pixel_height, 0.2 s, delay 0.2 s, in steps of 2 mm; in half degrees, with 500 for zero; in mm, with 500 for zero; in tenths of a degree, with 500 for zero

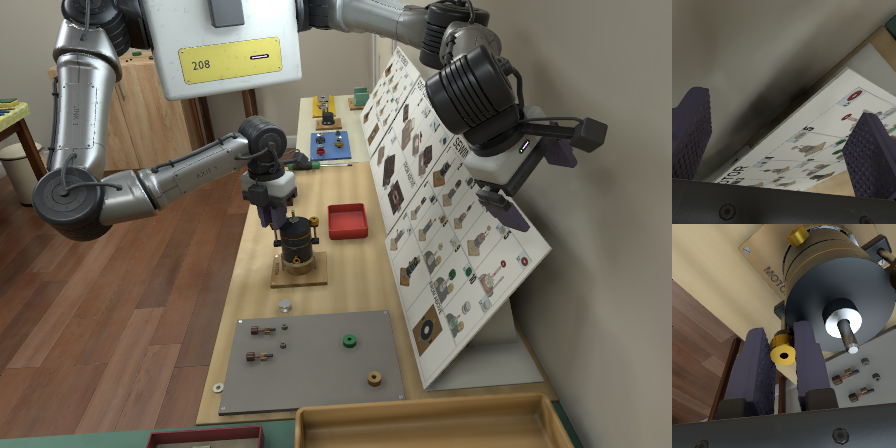R -152 478 794, 0 100 0, 91 0 -42, 17. L 242 284 517, 60 79 13, -65 57 -50, 94. Base. Camera 1415, -3 53 85, 100 5 0

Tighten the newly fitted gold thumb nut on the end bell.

R273219468500449500515 L536188566 B500500500
